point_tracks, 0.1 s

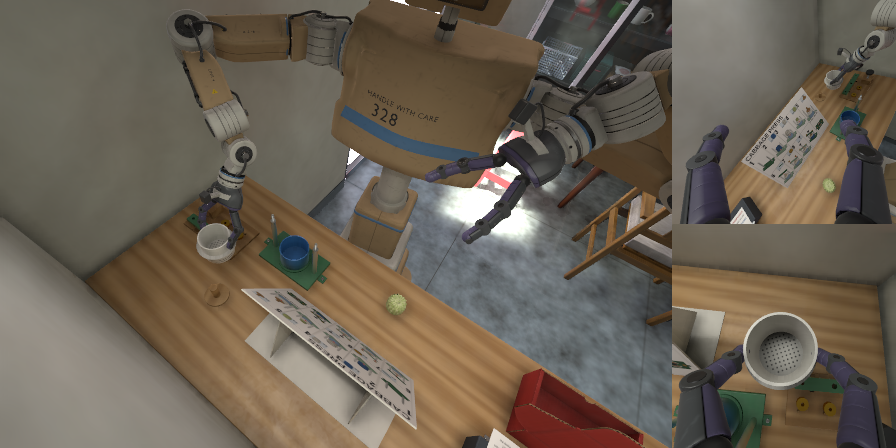R -311 28 821, -37 85 37, -85 -47 25, 72, tips 0 -49 146, 0 40 146. L 170 -33 468, -83 48 28, -11 -63 77, 126, tips 0 75 146, 0 -74 147. Base. Camera 902, 9 -59 -81
0: (226.1, 192.5, 0.776)
1: (228.6, 242.3, 0.809)
2: (201.8, 225.2, 0.832)
3: (0.000, -0.049, 0.146)
4: (0.000, 0.040, 0.146)
10: (531.6, 156.9, 0.435)
11: (433.0, 175.1, 0.525)
12: (471.6, 233.1, 0.412)
13: (0.000, 0.075, 0.146)
14: (0.000, -0.074, 0.147)
base: (0.000, 0.000, 0.000)

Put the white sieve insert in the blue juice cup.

0: (226.1, 192.1, 0.776)
1: (226.3, 240.6, 0.812)
2: (203.9, 226.2, 0.831)
3: (0.000, -0.034, 0.145)
4: (0.000, 0.020, 0.143)
10: (531.0, 156.5, 0.435)
11: (432.5, 174.9, 0.525)
12: (470.9, 232.7, 0.412)
base: (-0.001, 0.002, 0.000)
